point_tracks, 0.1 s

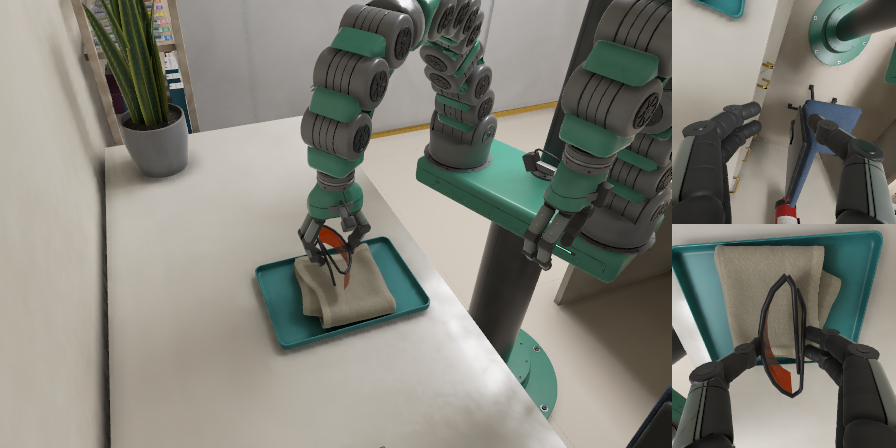R -3 47 891, -1 77 63, -94 20 -27, 40, tips 0 -29 145, 12 28 147, -12 29 146. L 325 35 750, 0 77 63, 80 -38 47, 50, tips 0 34 146, 12 -33 146, -12 -33 147. Camera 692, 0 -77 -63
0: (334.3, 194.5, 0.815)
1: (349.4, 245.8, 0.899)
2: (317.2, 253.2, 0.883)
3: (0.000, -0.029, 0.145)
4: (0.012, 0.028, 0.147)
5: (-0.012, 0.029, 0.146)
10: (578.1, 179.6, 0.674)
11: (567.0, 237.1, 0.767)
12: (538.8, 256.1, 0.734)
13: (0.000, 0.034, 0.146)
14: (0.012, -0.033, 0.146)
15: (-0.012, -0.033, 0.147)

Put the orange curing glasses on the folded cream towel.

0: (346.6, 205.2, 0.821)
1: (357.1, 255.9, 0.903)
2: (333.3, 261.8, 0.891)
3: (0.000, -0.020, 0.143)
4: (0.012, 0.021, 0.145)
5: (-0.012, 0.022, 0.145)
10: (578.1, 179.7, 0.674)
11: (567.1, 237.1, 0.767)
12: (538.7, 256.2, 0.734)
13: (0.000, 0.035, 0.145)
14: (0.012, -0.034, 0.146)
15: (-0.012, -0.034, 0.147)
